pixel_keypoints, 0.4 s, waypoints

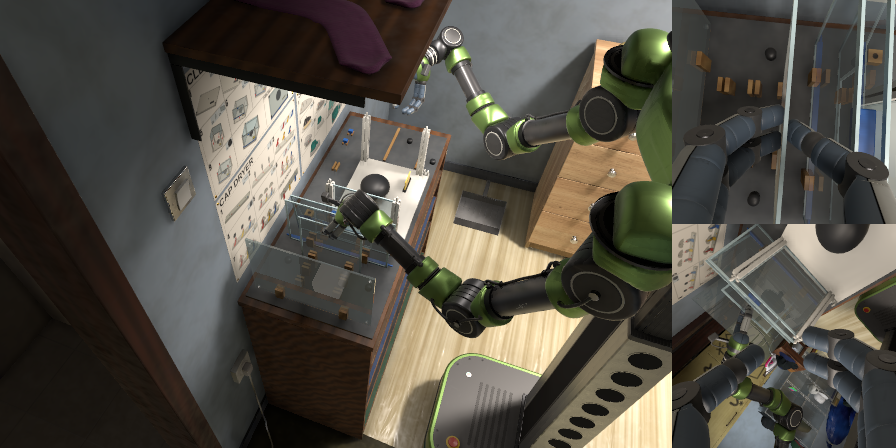R 196 -347 1503, -37 92 16, 78 21 60, 30, tips 0 -24 145, 12 23 147, -12 23 146. L -15 14 1445, -43 44 79, 36 -71 60, 0, tips 0 8 144, 12 -7 146, -12 -7 146. Base. Camera 2105, 0 -65 -76

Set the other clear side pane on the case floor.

R583271497560323494570332496t500500500i500500500m500500500 L513469489495494491492505488t500478488i500517491m500518491 B500500500
